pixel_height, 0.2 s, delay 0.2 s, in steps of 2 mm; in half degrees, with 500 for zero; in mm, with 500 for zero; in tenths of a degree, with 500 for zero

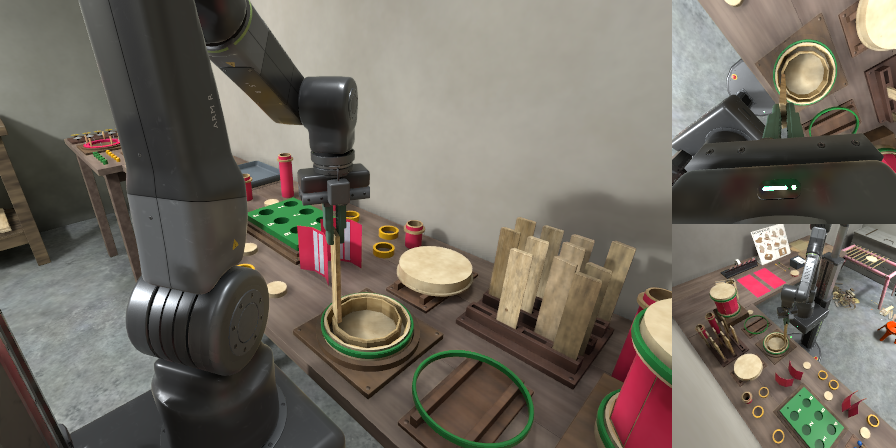R -8 318 599, 0 100 0, 97 0 23, 7. Base. Camera 1401, -1 44 90, 100 2 0

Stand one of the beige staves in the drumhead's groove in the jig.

R321237541500505500493 B500500500
